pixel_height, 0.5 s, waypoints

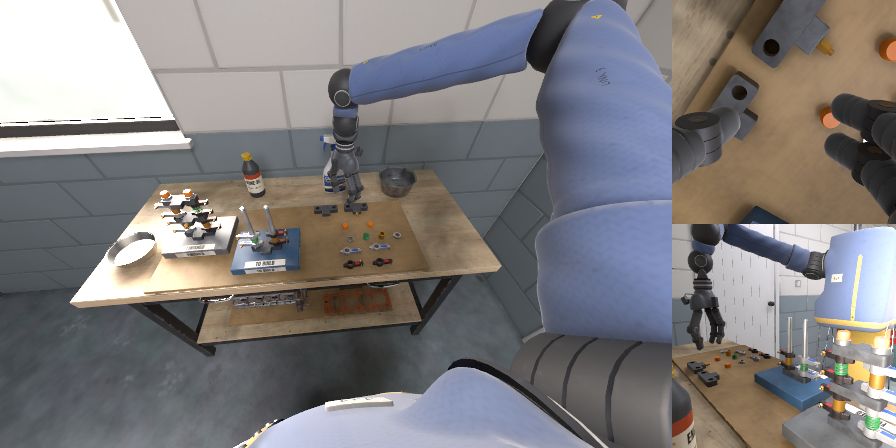R 26 526 677, -1 100 -1, 63 0 -78, 62, tips 0 -42 177, 15 42 178, -15 41 178. Base. Head -15 45. Camera 657, 0 72 70, 100 0 0

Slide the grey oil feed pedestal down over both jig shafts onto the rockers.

R356199068500562500501t500500500i500500500m500500500 B500500500
